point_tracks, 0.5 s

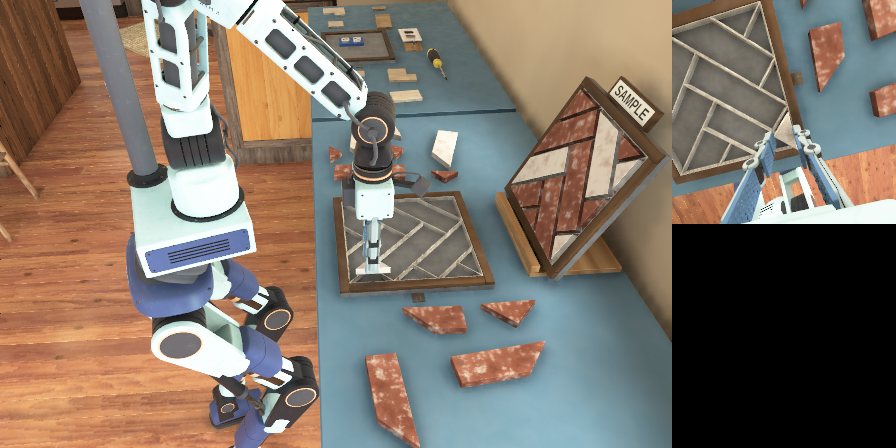R 65 58 995, 3 77 63, 5 63 -77, 31. Base. Camera 1609, -3 -77 -63
0: (371.1, 202.5, 0.919)
1: (368.6, 245.1, 1.015)
2: (371.4, 263.9, 0.975)
base: (0.000, 0.000, 0.000)

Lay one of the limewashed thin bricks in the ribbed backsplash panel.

0: (369.7, 207.8, 0.928)
1: (367.7, 251.5, 1.020)
2: (369.9, 266.3, 0.989)
